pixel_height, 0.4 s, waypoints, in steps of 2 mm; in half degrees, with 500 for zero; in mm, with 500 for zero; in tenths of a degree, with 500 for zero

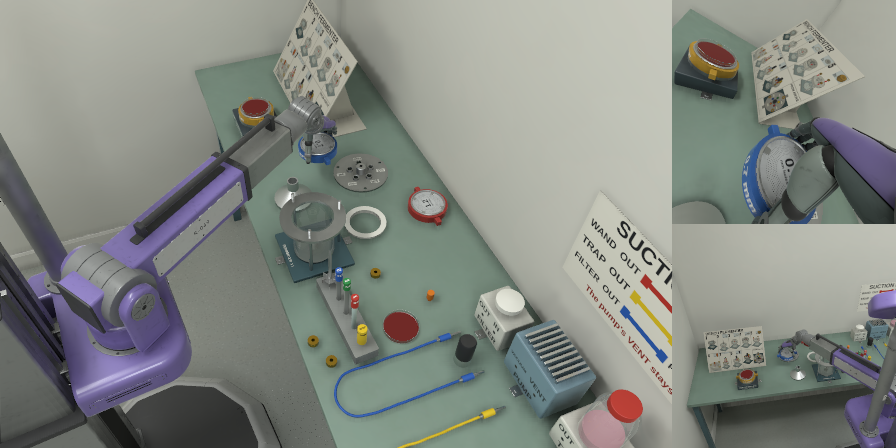R -57 1094 1261, 1 100 -1, 29 1 96, 93, tips 15 -13 121, 22 108 116, 4 109 121, -12 108 118, -28 100 99. Base. Camera 2017, 0 75 66, 100 0 0

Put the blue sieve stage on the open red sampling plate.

R291125464501503501498t499520503i499490503m500492501r501496501l500500500 B500500500
